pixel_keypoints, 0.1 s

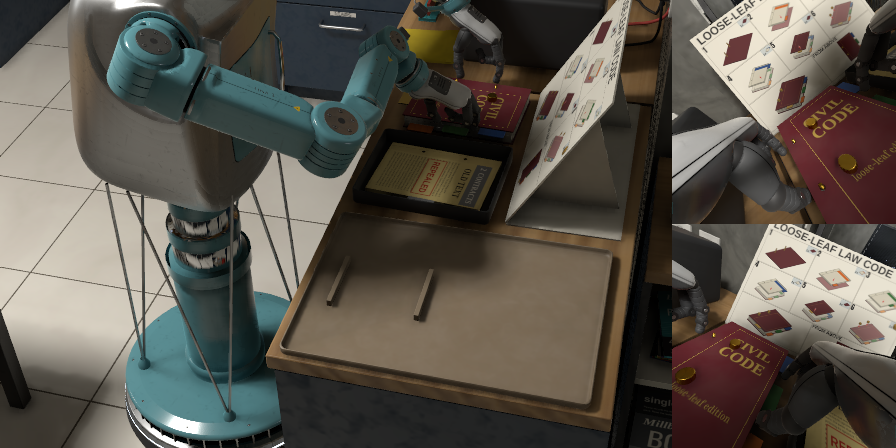R 222 -191 1967, 19 54 82, 93 18 -33, 37, tips 20 12 124, 15 83 126, 6 43 74. L 285 -299 2097, 2 85 52, -93 -18 32, 37, tips 18 -11 124, 16 -82 126, 6 -44 75. Base. Camera 1143, -5 -78 -63

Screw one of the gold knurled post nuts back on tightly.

R609274493600334494632341492t496500500i500500500m500500500 L644180496626264497657269496t497500500i499500500m500500500 B500500500
